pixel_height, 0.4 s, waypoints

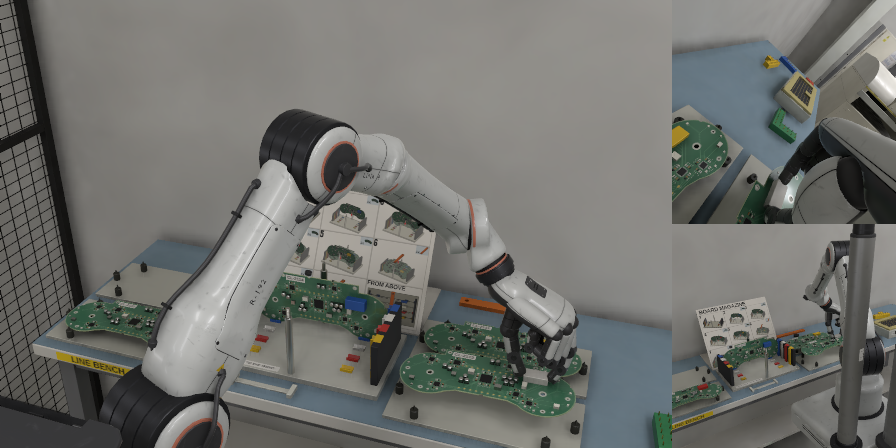R 335 828 1060, 0 100 -9, 94 -3 -34, 20, tips 22 38 177, 21 93 178, 9 64 89, -14 60 80, -31 59 72. Base. Camera 920, -1 45 89, 100 1 0

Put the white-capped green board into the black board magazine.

R518345164520500481485t502529491i504471490m500500500r500501500l500500500 B500500500
